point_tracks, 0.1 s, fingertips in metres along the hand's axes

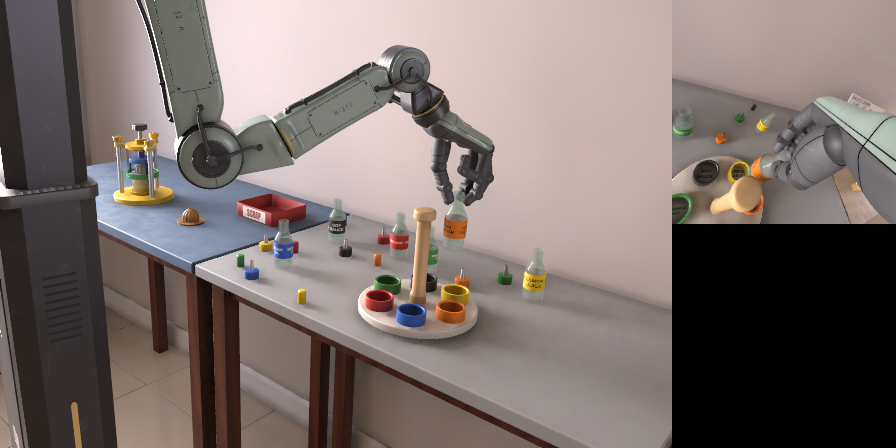R 221 -54 1172, -1 94 33, 96 -9 26, 10, tips 20 41 148, 31 70 149, 7 72 150, -14 51 68. Base. Camera 561, 4 -95 -32
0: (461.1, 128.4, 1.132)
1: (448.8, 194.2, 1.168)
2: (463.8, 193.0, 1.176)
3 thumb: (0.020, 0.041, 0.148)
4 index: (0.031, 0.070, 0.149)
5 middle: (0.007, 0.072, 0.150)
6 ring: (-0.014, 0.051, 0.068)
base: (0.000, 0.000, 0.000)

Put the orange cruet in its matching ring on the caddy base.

0: (464.3, 132.6, 1.095)
1: (454.2, 200.4, 1.132)
2: (464.4, 199.5, 1.137)
3 thumb: (0.021, 0.065, 0.139)
4 index: (0.029, 0.058, 0.145)
5 middle: (0.007, 0.059, 0.144)
6 ring: (-0.014, 0.051, 0.067)
